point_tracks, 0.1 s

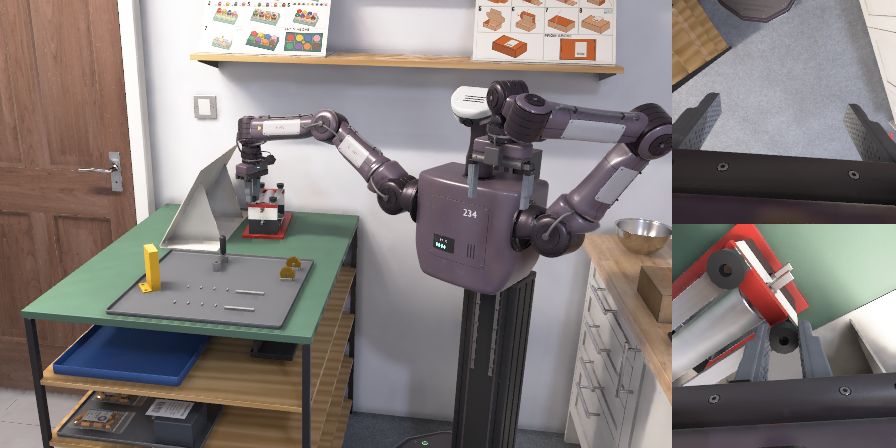R -276 -87 2204, -2 94 33, -56 26 -79, 25. L 338 -55 1389, -1 94 33, 74 23 -63, 110. Base. Camera 779, 2 -95 -33
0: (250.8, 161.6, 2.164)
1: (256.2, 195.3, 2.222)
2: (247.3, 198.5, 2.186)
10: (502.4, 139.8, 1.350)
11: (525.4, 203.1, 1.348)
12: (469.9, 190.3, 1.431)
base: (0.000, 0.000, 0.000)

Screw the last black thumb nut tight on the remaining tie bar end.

0: (250.8, 161.7, 2.164)
1: (257.6, 194.9, 2.226)
2: (245.8, 199.0, 2.180)
10: (502.4, 139.9, 1.350)
11: (525.4, 203.2, 1.348)
12: (469.8, 190.3, 1.430)
